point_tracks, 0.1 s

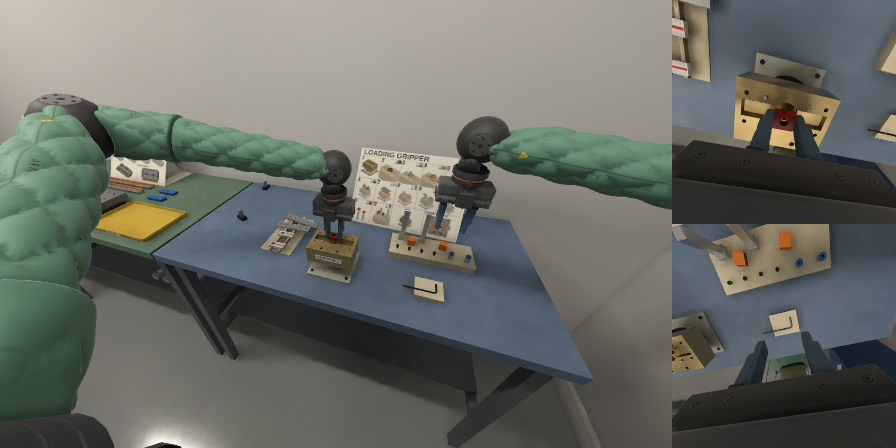R 288 5 564, 0 81 58, 95 18 -25, 48. L -5 32 675, 0 81 58, 95 18 -25, 28. Base. Camera 545, 0 -81 -58
0: (465.7, 180.9, 0.494)
1: (435.1, 222.5, 0.572)
2: (464.3, 227.4, 0.555)
10: (333.0, 198.7, 0.605)
11: (340.8, 235.0, 0.669)
12: (325.8, 232.1, 0.681)
base: (0.000, 0.000, 0.000)

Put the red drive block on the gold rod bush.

0: (465.7, 181.0, 0.493)
1: (435.1, 222.5, 0.572)
2: (464.3, 227.4, 0.555)
10: (333.1, 200.8, 0.609)
11: (336.4, 235.8, 0.676)
12: (330.1, 234.6, 0.681)
